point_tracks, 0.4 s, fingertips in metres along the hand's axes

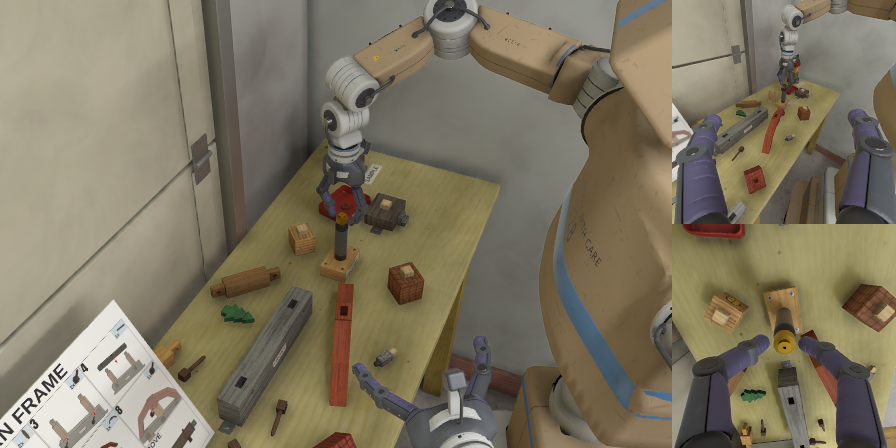R 12 -19 1394, -2 76 65, 81 40 -44, 29, tips 0 -23 146, 0 23 146. L 101 160 814, -17 -46 87, 98 -20 9, 126, tips 0 75 146, 0 -74 147. Base. Camera 1035, 3 -76 -65
0: (342.5, 165.7, 1.316)
1: (331.2, 209.1, 1.405)
2: (350.9, 218.6, 1.383)
3 thumb: (0.000, -0.023, 0.146)
4 index: (0.000, 0.023, 0.146)
10: (452.9, 431.9, 0.709)
11: (479.6, 345.2, 0.820)
12: (360.2, 372.0, 0.807)
13 thumb: (0.000, 0.075, 0.146)
14 index: (0.000, -0.074, 0.147)
base: (0.000, 0.000, 0.000)

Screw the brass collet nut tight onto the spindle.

0: (342.6, 165.9, 1.316)
1: (329.2, 216.1, 1.389)
2: (352.3, 212.1, 1.400)
3 thumb: (0.000, -0.022, 0.146)
10: (452.9, 432.0, 0.709)
11: (479.6, 345.3, 0.820)
12: (360.1, 372.0, 0.807)
